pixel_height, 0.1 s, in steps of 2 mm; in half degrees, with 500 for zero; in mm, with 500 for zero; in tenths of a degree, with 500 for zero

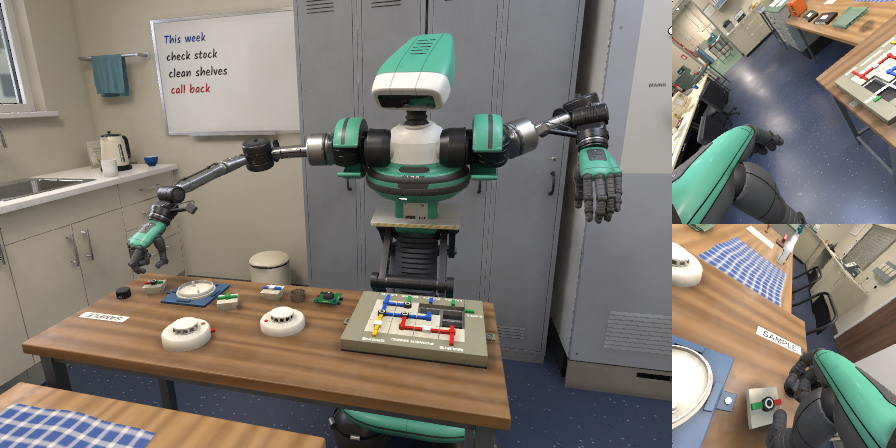R -518 431 1091, -2 100 -3, -52 -4 -85, 18, tips 17 24 106, 17 70 108, 6 44 75, -10 40 66, -21 39 60. L 545 252 929, 1 100 0, 27 0 96, 96, tips 15 12 123, 21 -106 124, 4 -106 125, -13 -107 122, -28 -104 102. Base. Camera 1287, -1 28 96, 100 3 0

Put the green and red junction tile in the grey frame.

R150274424t500500500i500499500m500500500r500501500l500500500 L584209517
